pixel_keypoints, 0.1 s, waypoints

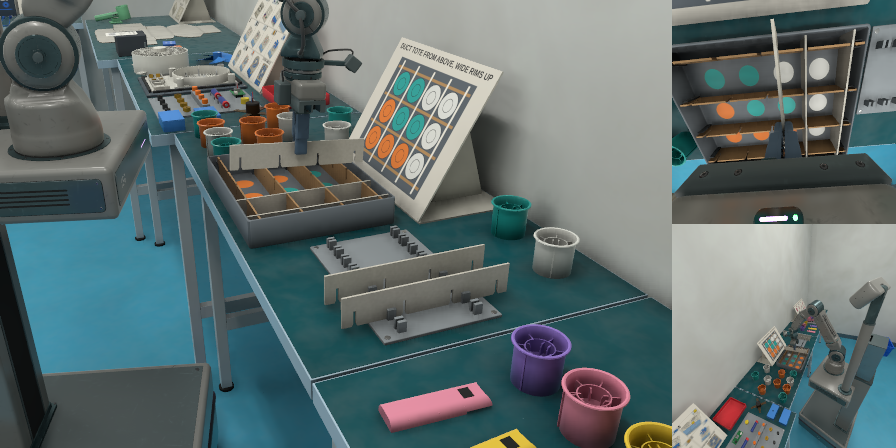R -63 -135 1136, -6 92 40, 36 39 -85, 2. Base. Camera 1236, -1 -90 -43

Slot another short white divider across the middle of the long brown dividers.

R459284524455382521458387525 B500500500
